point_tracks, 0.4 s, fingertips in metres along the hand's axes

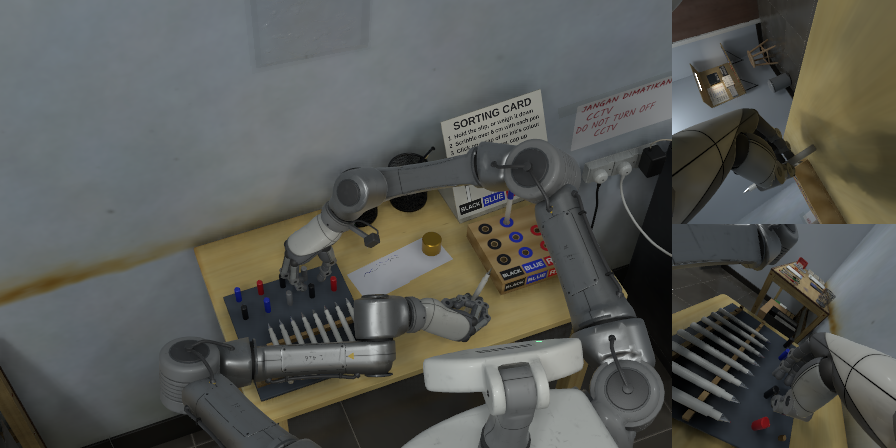R -48 107 1905, 4 63 77, -95 26 -16, 23, tips 15 31 134, 25 70 135, 7 70 136, -11 44 72. L 259 149 1870, 52 -42 75, -80 -54 25, 4, tips 17 -40 134, 25 -61 136, 7 -61 135, -11 -40 64. Base. Camera 1602, -3 -63 -77
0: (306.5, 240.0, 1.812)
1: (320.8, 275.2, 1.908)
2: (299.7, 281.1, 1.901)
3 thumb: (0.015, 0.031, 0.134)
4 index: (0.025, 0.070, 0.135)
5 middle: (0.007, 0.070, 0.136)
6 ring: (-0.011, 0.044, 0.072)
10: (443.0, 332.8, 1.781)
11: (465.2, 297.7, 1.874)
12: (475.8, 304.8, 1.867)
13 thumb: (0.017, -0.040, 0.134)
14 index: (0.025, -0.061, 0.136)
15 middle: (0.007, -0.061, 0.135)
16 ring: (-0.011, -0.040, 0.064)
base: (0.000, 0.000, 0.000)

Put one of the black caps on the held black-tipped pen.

0: (307.5, 246.1, 1.826)
1: (317.8, 282.2, 1.921)
2: (304.0, 285.9, 1.916)
3 thumb: (0.017, 0.039, 0.134)
4 index: (0.025, 0.062, 0.135)
5 middle: (0.007, 0.062, 0.136)
10: (442.9, 332.8, 1.781)
11: (466.1, 298.3, 1.873)
12: (474.8, 304.2, 1.868)
13 thumb: (0.018, -0.070, 0.120)
14 index: (0.023, -0.045, 0.129)
15 middle: (0.006, -0.048, 0.129)
